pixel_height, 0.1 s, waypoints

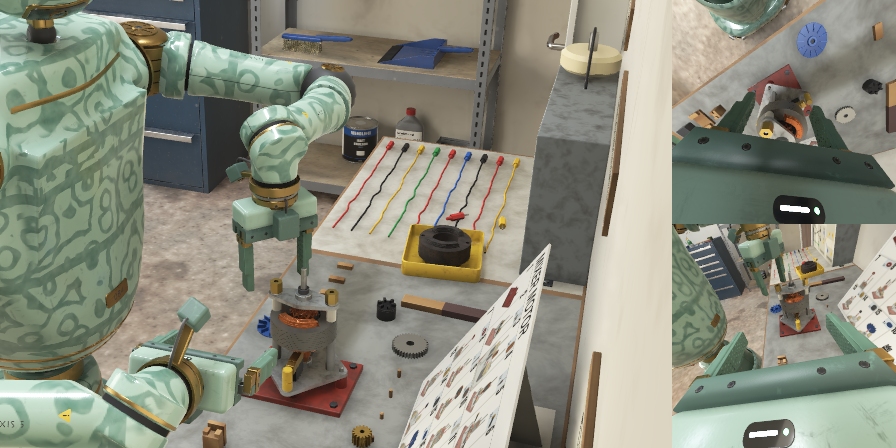R -120 612 854, 26 30 92, 96 0 -27, 110. L -72 668 1121, 0 100 -1, 87 0 49, 76. Base. Camera 823, 1 46 89, 100 -2 0

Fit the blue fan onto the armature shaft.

R220349211500500501500 L272294075500433500500 B500499500
